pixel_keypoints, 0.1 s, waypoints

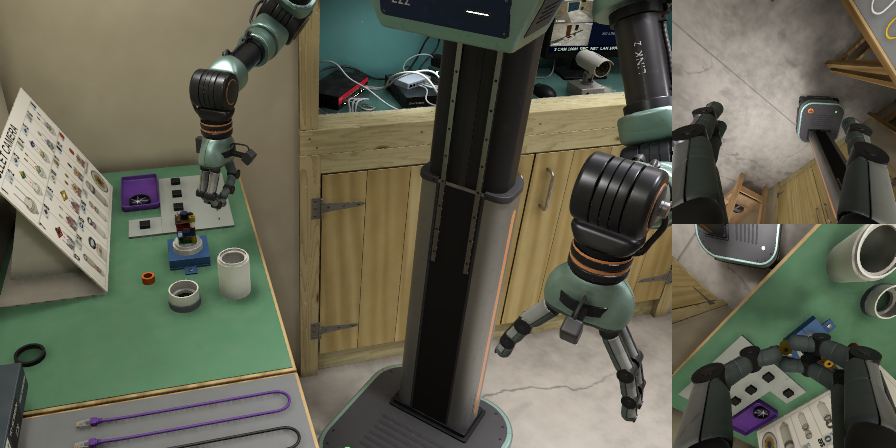R -230 -43 1322, -4 86 51, -40 45 -80, 0, tips 0 -10 129, 12 12 131, -12 2 128. L 263 170 754, -2 85 53, -82 -32 48, 126, tips 0 75 145, 12 -74 147, -12 -74 147. Base. Camera 1627, 3 -85 -53

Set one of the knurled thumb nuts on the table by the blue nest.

R397402515402480513398484516t500502498i500497497m500500500 L752597499668682499793765499 B500500500
